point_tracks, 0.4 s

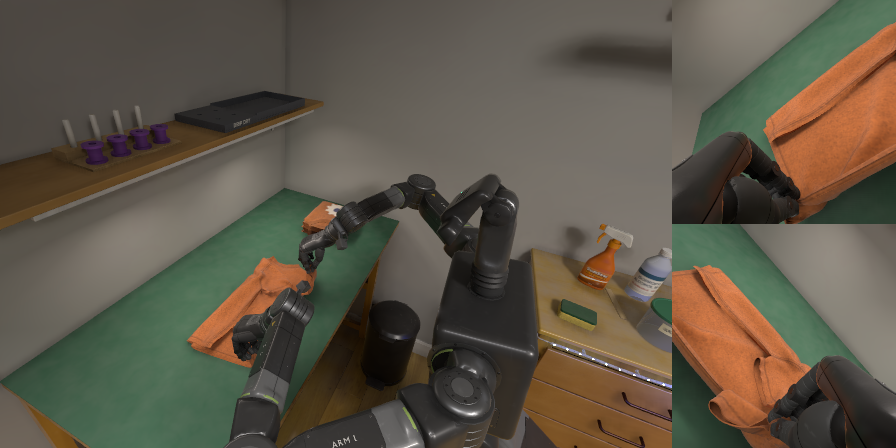R -80 139 1048, -11 84 53, -99 -14 2, 0, tips 14 43 124, 22 51 126, 4 50 125, -12 47 122, -28 49 109. L -203 308 839, -10 85 52, 93 26 -24, 0, tips 14 -40 125, 22 -50 126, 6 -49 126, -13 -47 122, -28 -49 109. Base. Camera 776, 8 -85 -52
0: (312.1, 236.0, 0.984)
1: (312.6, 268.1, 1.048)
2: (306.2, 267.2, 1.048)
3: (0.014, 0.043, 0.124)
4: (0.022, 0.051, 0.126)
5: (0.004, 0.050, 0.125)
6: (-0.012, 0.047, 0.122)
7: (-0.028, 0.049, 0.109)
10: (252.3, 312.7, 0.776)
11: (257.2, 348.0, 0.837)
12: (250.2, 345.2, 0.841)
13: (0.014, -0.040, 0.125)
14: (0.022, -0.050, 0.126)
15: (0.006, -0.049, 0.126)
16: (-0.013, -0.047, 0.122)
17: (-0.028, -0.049, 0.109)
base: (0.000, 0.000, 0.000)

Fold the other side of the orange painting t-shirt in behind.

0: (296.6, 230.8, 0.994)
1: (297.7, 263.0, 1.057)
2: (291.9, 261.2, 1.062)
3: (0.020, 0.082, 0.101)
4: (0.018, 0.026, 0.113)
5: (0.005, 0.038, 0.119)
6: (-0.012, 0.048, 0.122)
10: (244.9, 309.7, 0.779)
11: (249.9, 344.9, 0.841)
12: (242.9, 342.1, 0.845)
13: (0.021, -0.083, 0.100)
14: (0.018, -0.025, 0.113)
15: (0.005, -0.037, 0.119)
16: (-0.013, -0.048, 0.122)
